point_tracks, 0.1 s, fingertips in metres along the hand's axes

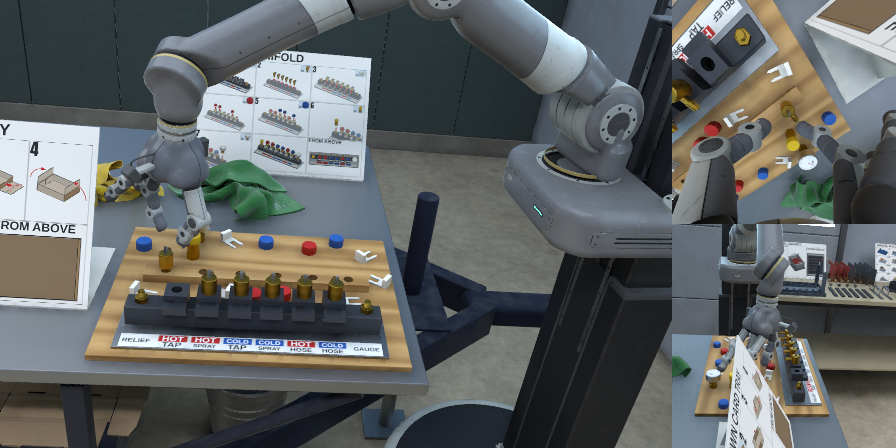R -278 5 1123, -18 82 54, -78 -45 43, 34, tips 0 -29 176, 30 124 157, 0 27 178, -30 124 157. Camera 707, 10 -86 -49
0: (174.2, 164.5, 1.058)
1: (181.8, 233.4, 1.111)
2: (160.6, 219.0, 1.134)
3 thumb: (0.000, -0.029, 0.176)
4 index: (0.030, 0.124, 0.157)
5 middle: (0.000, 0.027, 0.178)
6 ring: (-0.030, 0.124, 0.157)

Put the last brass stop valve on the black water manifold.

0: (168.6, 168.8, 1.065)
1: (175.6, 237.0, 1.119)
2: (154.7, 222.4, 1.142)
3 thumb: (0.000, -0.030, 0.176)
